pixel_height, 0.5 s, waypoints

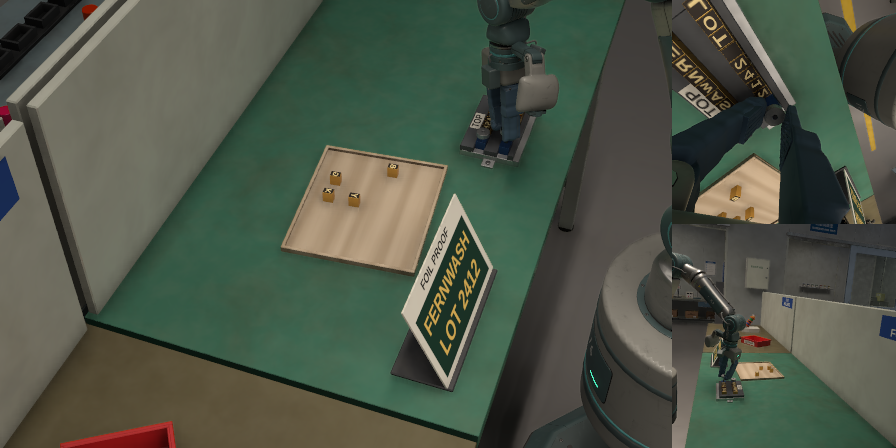R 284 1163 1406, 8 97 -23, 35 -24 -90, 23. Base. Camera 1225, -2 70 71, 100 3 0

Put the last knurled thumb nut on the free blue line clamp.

R509136051500500500490 B500500500
